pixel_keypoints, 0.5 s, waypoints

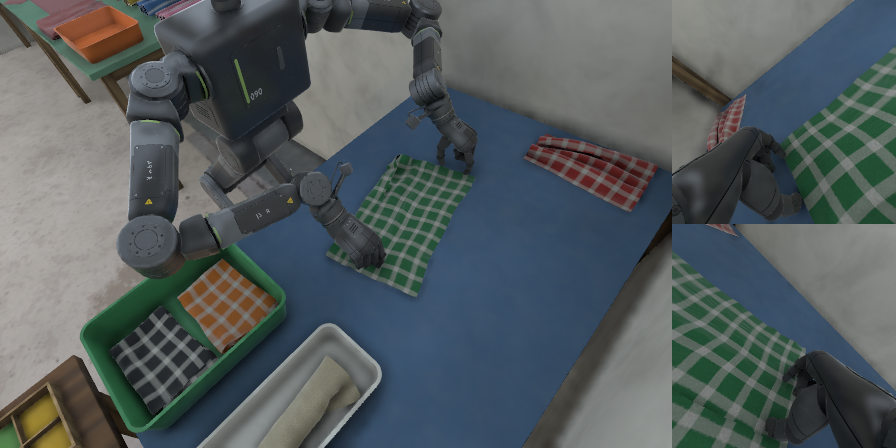R 66 77 854, 12 61 78, 83 37 -42, 36, tips 15 12 124, 15 81 126, 7 44 74, -10 40 66, -21 39 59. L 317 -156 994, 12 61 79, -78 -43 45, 35, tips 15 -12 124, 15 -81 126, 7 -43 74, -10 -41 66, -21 -39 59. Base. Camera 740, -12 -61 -79

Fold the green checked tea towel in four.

R524502502518543500536556503t500501500i500500499m500500500r500501499l500500500 L618347483601397486623409483t499500500i499500499m500500500r500500500l500500500 B500500500
